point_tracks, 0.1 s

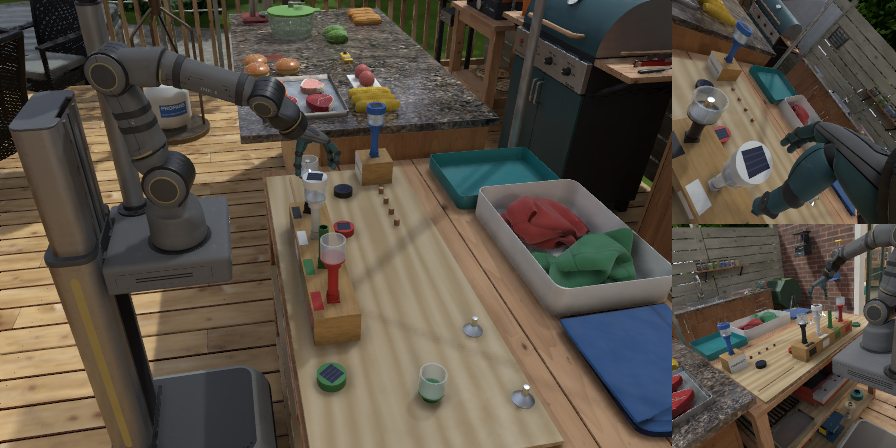R -47 -128 1243, 0 83 55, 90 -24 36, 70, tips 12 -2 104, 20 81 106, 5 81 105. Base. Camera 872, 0 -84 -55
0: (313.2, 116.8, 1.177)
1: (295.9, 170.6, 1.227)
2: (332.3, 162.6, 1.260)
3: (0.012, -0.002, 0.104)
4: (0.020, 0.081, 0.106)
5: (0.005, 0.081, 0.105)
base: (0.000, 0.000, 0.000)

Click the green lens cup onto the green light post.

0: (313.3, 117.0, 1.176)
1: (295.9, 170.9, 1.227)
2: (332.5, 162.8, 1.259)
4: (0.020, 0.081, 0.105)
5: (0.005, 0.080, 0.105)
base: (0.000, -0.036, 0.000)
